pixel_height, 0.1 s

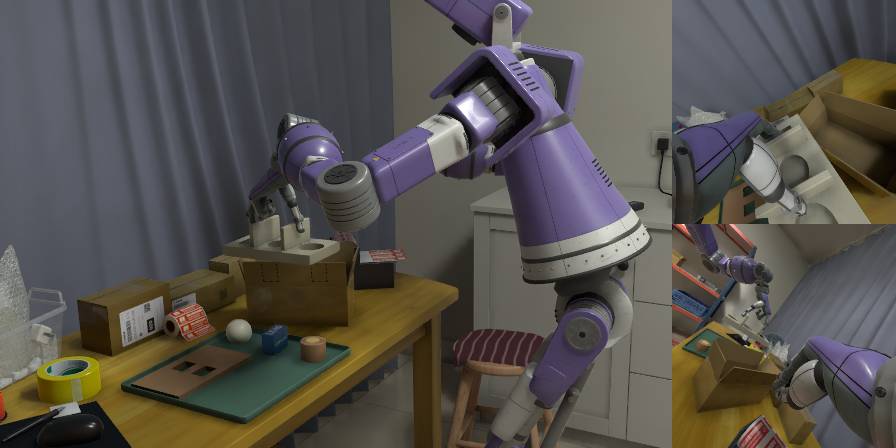R 58 460 2090, -46 82 -35, -65 -57 -50, 0, tips 15 42 123, 24 50 126, 7 50 125, -10 41 60. L -132 430 1736, 16 99 1, 86 -13 -49, 84, tips 15 2 125, 24 -96 125, 6 -97 125, -11 -42 57. Base. Camera 682, -1 24 97, 100 3 0

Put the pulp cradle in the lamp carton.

R365201221t501502499i499498499m499499500r500500500 L283223251500482499485t500487501i499510501m500506500r500500500
